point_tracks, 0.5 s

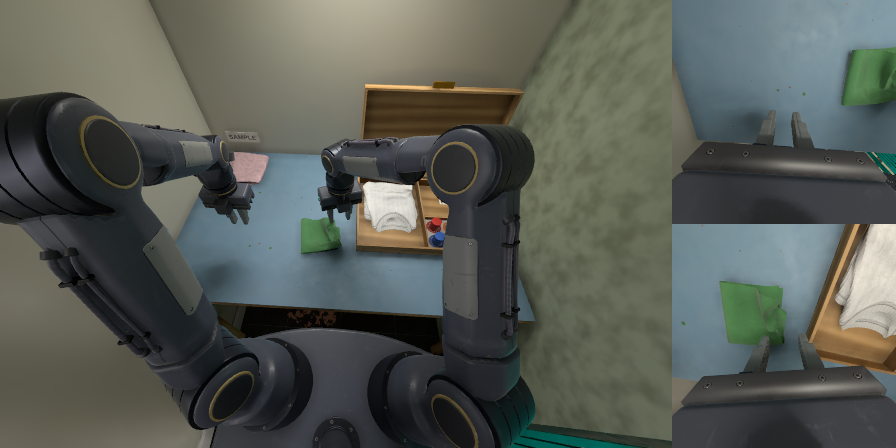R 10 -21 747, 0 57 82, 96 -22 15, 41. L -263 -14 687, 0 57 82, 100 5 -3, 22. Base. Head 5 55. Camera 708, 0 -57 -82
0: (339.1, 188.3, 0.649)
1: (328.6, 218.1, 0.743)
2: (348.3, 213.7, 0.752)
10: (222.9, 187.9, 0.588)
11: (246.4, 218.4, 0.686)
12: (231.3, 217.6, 0.687)
base: (0.000, 0.000, 0.000)
head: (0.088, 0.961)

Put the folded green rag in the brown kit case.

0: (328.4, 190.1, 0.652)
1: (320.0, 219.6, 0.746)
2: (339.7, 215.1, 0.754)
10: (214.0, 190.3, 0.588)
11: (238.8, 220.4, 0.686)
12: (223.5, 219.6, 0.687)
head: (0.086, 0.961)
